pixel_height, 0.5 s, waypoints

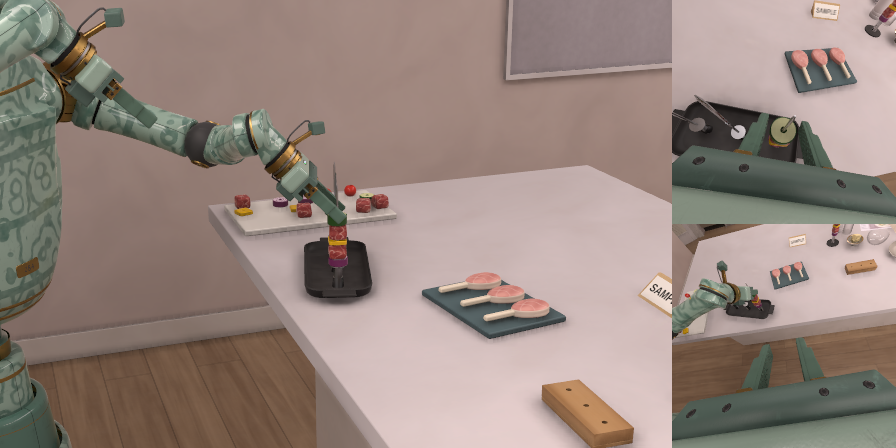R -293 343 1559, 66 70 27, 38 -1 -92, 34. L -3 583 1827, 70 71 2, 2 0 -100, 43. Base. Camera 734, 0 32 95, 100 1 0

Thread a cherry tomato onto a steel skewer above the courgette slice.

L301199170500496500500 B500500500
